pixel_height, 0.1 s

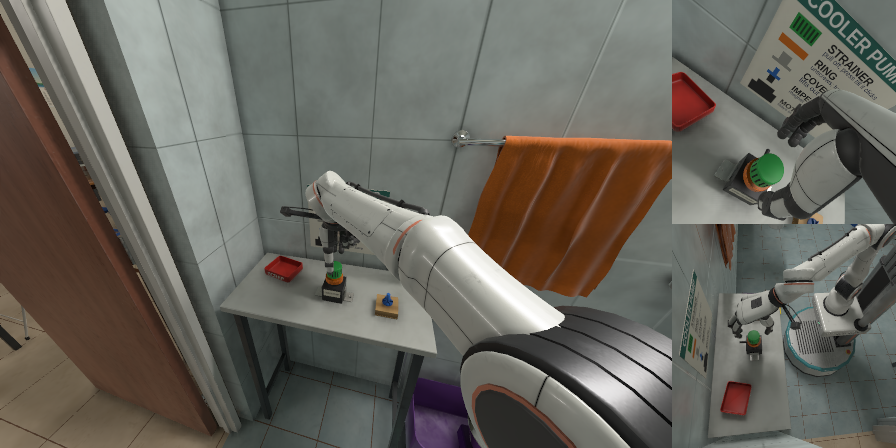R -5 424 583, 0 100 0, 22 0 98, 85, tips 22 12 177, 34 119 178, 9 118 178, -15 57 94, -31 56 85. Camera 586, 0 46 89, 100 0 0

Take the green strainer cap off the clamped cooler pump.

R334263137500500500482t500509500i500489500m500488500r500500500l500500500
